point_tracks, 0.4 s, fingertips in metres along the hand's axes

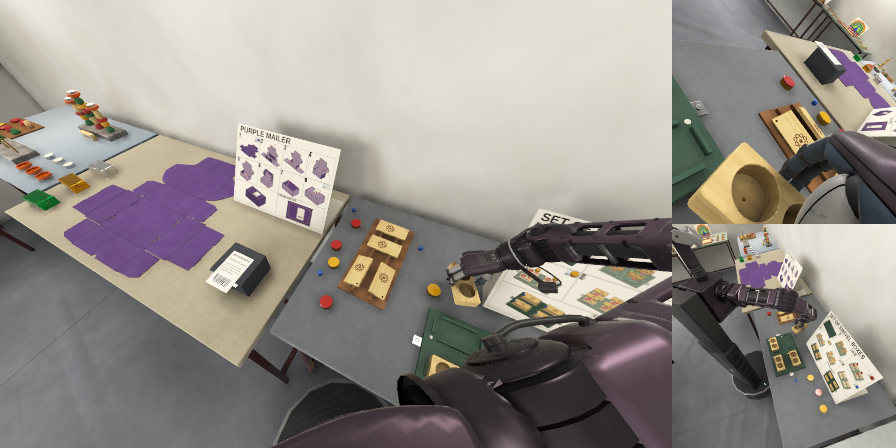R 335 152 585, 0 65 76, -99 -10 9, 47, tips 12 10 105, 20 69 105, 5 69 106, -8 36 47, -18 35 43. Base. Camera 645, 0 -66 -75
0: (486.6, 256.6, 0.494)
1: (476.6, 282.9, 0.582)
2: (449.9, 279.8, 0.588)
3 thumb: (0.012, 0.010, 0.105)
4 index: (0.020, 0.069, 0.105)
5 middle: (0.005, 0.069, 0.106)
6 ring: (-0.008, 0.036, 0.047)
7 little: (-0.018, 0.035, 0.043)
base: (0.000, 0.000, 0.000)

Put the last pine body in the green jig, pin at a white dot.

0: (490.5, 273.4, 0.467)
1: (473.3, 292.8, 0.565)
2: (457.4, 301.0, 0.551)
3 thumb: (0.013, 0.031, 0.102)
4 index: (0.019, 0.060, 0.105)
5 middle: (0.005, 0.058, 0.104)
